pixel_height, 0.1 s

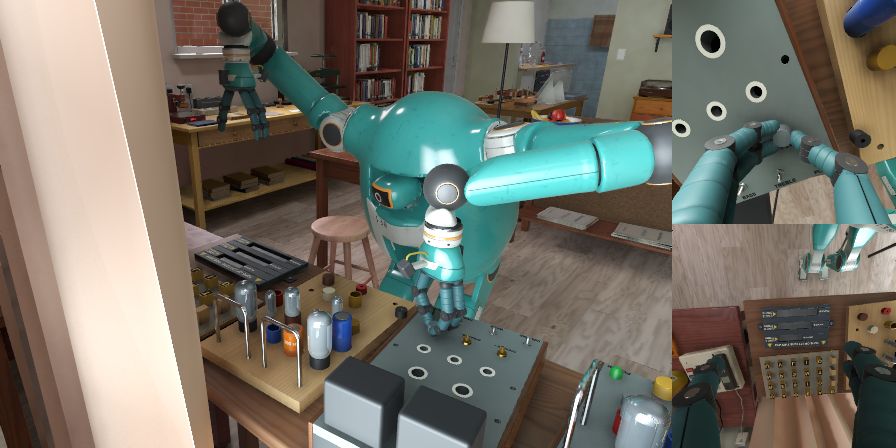R -218 198 1118, 0 100 0, 75 0 -66, 126, tips 0 -75 146, 12 74 147, -12 74 147. L 169 444 697, -1 100 -2, -48 1 88, 10, tips 0 14 145, 12 -13 146, -12 -12 146. Base. Camera 520, 0 36 93, 100 -1 0

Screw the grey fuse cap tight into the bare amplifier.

R240128322 L434321076499551499490t500467480i500527486m500523487 B500500500
